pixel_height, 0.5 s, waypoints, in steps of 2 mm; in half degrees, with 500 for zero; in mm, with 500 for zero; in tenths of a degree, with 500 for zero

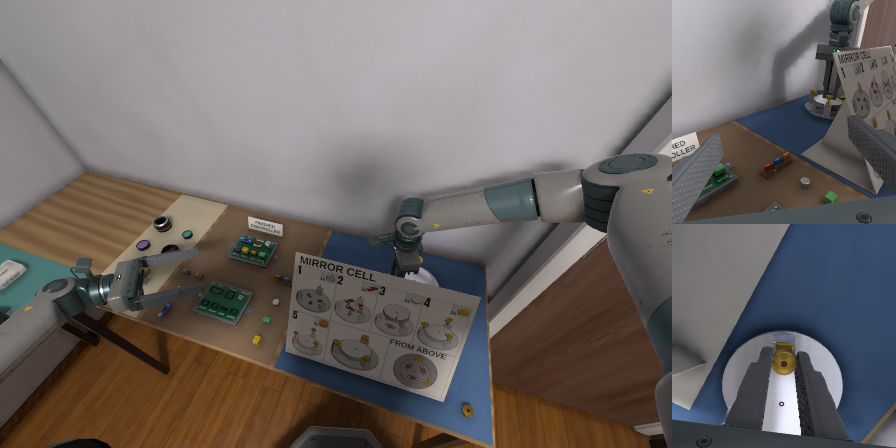R 175 716 434, 0 100 0, -10 0 100, 23. L -354 599 387, 91 16 39, 41 -22 -88, 128. Base. Camera 1570, 0 74 67, 100 0 0

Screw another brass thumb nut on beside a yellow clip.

R394279420500500500477 L194269486500500500500 B500500500
